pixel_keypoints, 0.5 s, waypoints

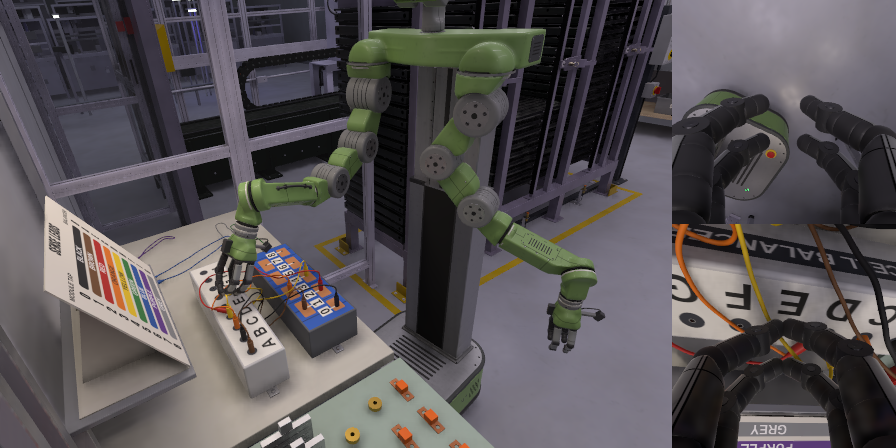R -273 169 1015, -29 95 14, 70 31 -64, 0, tips 18 -6 147, 18 5 147, -18 4 146, -18 -7 147. L 658 351 1174, 6 87 48, -35 47 -81, 24, tips 18 20 146, 18 -20 147, -18 -20 147, -18 20 147. Base. Camera 1586, -6 -87 -49

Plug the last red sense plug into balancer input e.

R406531501t500504498i500493497m500494498r500506497 L728629500720681503719669497i500500500m500500500r500500500 B500500500
